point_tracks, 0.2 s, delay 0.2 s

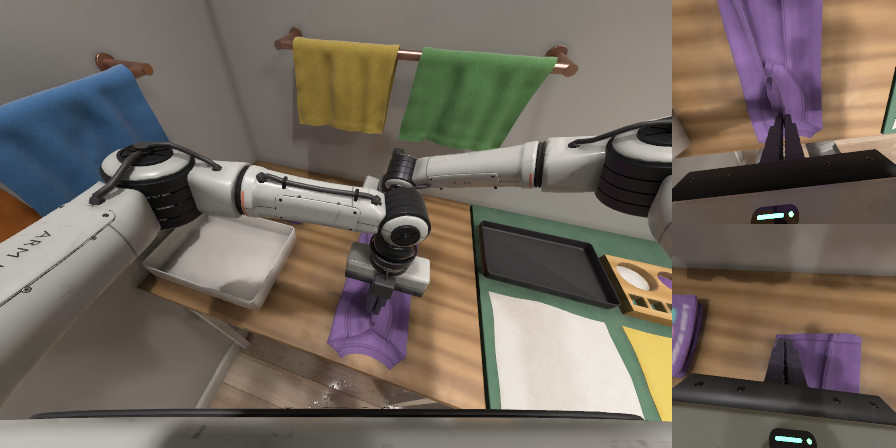R 123 -39 699, -3 23 97, 94 34 -5, 3. L 80 174 478, -3 71 71, 96 22 -19, 4. Base. Head 0 50. Camera 1334, 0 -64 -77
0: (384.2, 197.3, 0.582)
1: (371.2, 209.2, 0.700)
2: (378.2, 211.7, 0.699)
10: (382.9, 274.2, 0.394)
11: (378.6, 306.9, 0.476)
12: (367.4, 303.5, 0.481)
base: (0.000, 0.000, 0.000)
head: (0.001, 0.872)

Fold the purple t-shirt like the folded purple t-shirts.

0: (388.2, 201.1, 0.587)
1: (373.9, 211.9, 0.704)
2: (379.8, 214.3, 0.704)
10: (393.1, 284.9, 0.409)
11: (387.3, 314.1, 0.492)
12: (376.9, 311.1, 0.497)
head: (0.001, 0.871)
